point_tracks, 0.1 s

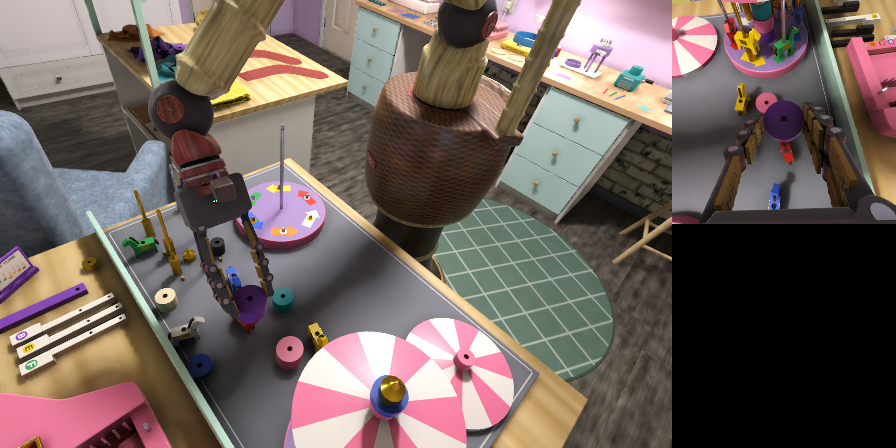R -137 106 554, 27 94 22, -80 35 -50, 50. Camera 618, 12 -71 -70
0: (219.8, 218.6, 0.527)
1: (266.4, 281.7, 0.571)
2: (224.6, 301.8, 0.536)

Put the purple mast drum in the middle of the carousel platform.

0: (225.6, 179.9, 0.539)
1: (269.5, 245.0, 0.582)
2: (233.5, 260.9, 0.551)
